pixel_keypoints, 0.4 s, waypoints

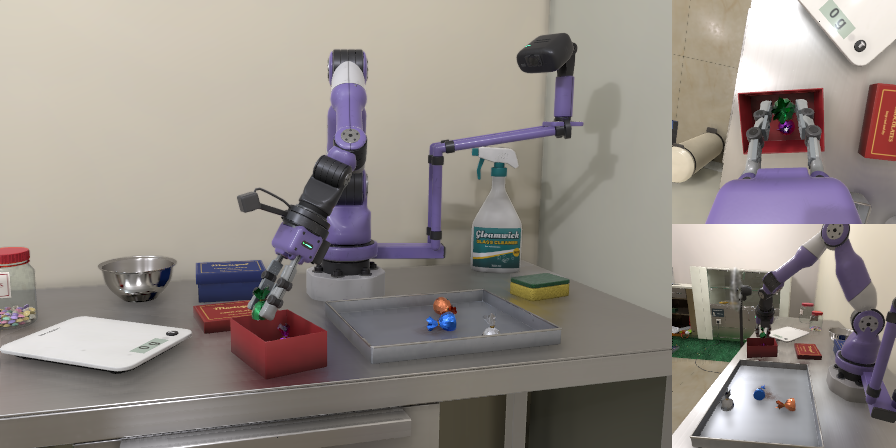R -99 111 930, -45 88 -13, -50 -13 86, 29. Camera 337, 0 -99 -16

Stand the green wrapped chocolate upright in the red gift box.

R470513504435632503420620499
